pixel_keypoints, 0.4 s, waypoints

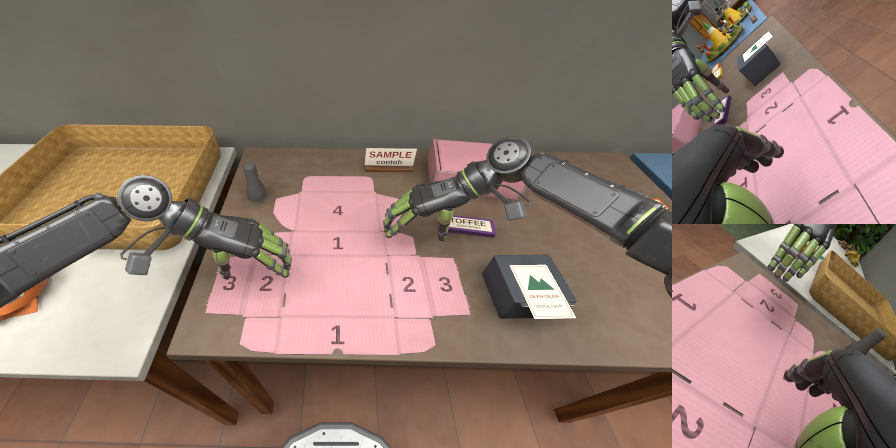R 170 21 635, -14 67 73, -99 -10 -10, 96, tips 15 -12 123, 21 106 124, 4 106 125, -13 107 122, -28 104 102. L -154 91 570, 14 65 75, -99 8 11, 96, tips 15 12 123, 21 -106 124, 4 -106 125, -13 -107 122, -28 -104 102. Base. Head 0 49. Camera 593, 0 -66 -75

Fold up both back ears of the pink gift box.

R589458579590521570542510563 L394578470396632477454624466 B500500500
